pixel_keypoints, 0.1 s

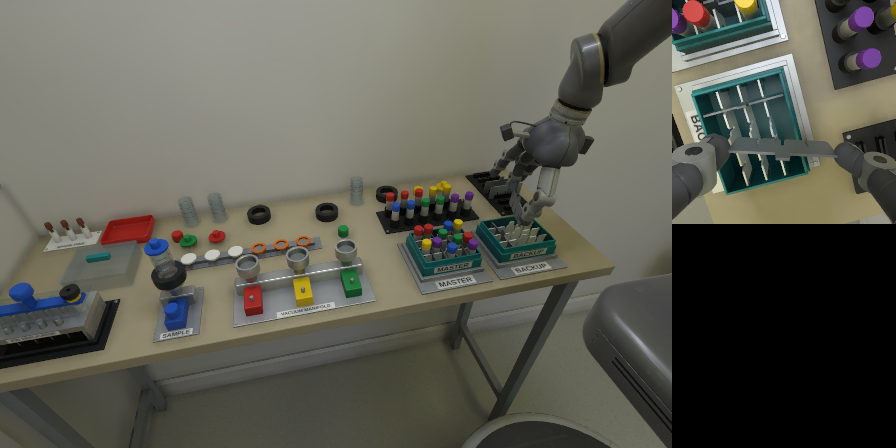R 385 -53 766, -13 75 65, 11 -64 76, 82, tips 0 -55 176, 30 102 173, 0 50 178, -30 101 174. Base. Camera 554, -4 -78 -62

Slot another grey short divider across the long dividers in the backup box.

R710394482693493484671456472t500505500i500498500m500493499r500500500
